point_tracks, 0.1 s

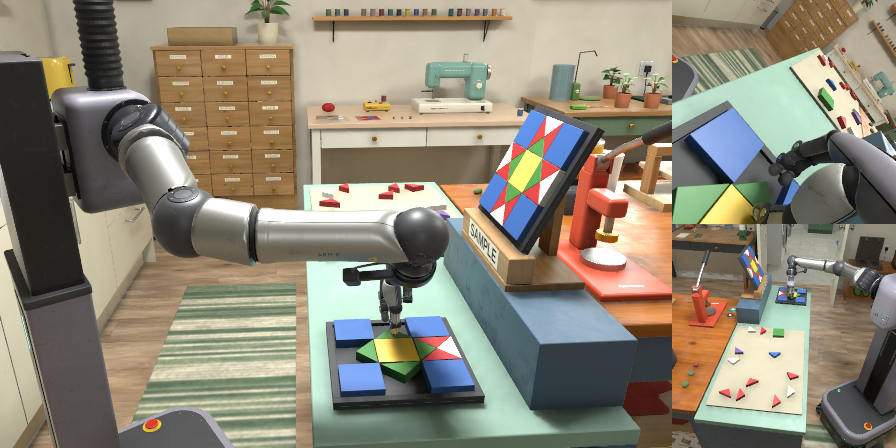R 84 144 806, 1 93 36, -6 -36 93, 26, tips 13 18 105, 20 57 106, 5 58 105, -9 36 47. Base. Camera 1269, 0 -93 -36
0: (393.8, 245.7, 0.763)
1: (393.6, 327.9, 0.785)
2: (388.7, 311.5, 0.828)
3: (0.013, 0.018, 0.105)
4: (0.020, 0.057, 0.106)
5: (0.005, 0.058, 0.105)
6: (-0.009, 0.036, 0.047)
base: (0.000, 0.000, 0.000)

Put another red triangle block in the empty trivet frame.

0: (393.0, 224.7, 0.772)
1: (395.3, 308.3, 0.789)
2: (386.0, 290.4, 0.840)
3: (0.013, 0.015, 0.105)
4: (0.020, 0.064, 0.106)
5: (0.005, 0.064, 0.105)
6: (-0.009, 0.035, 0.050)
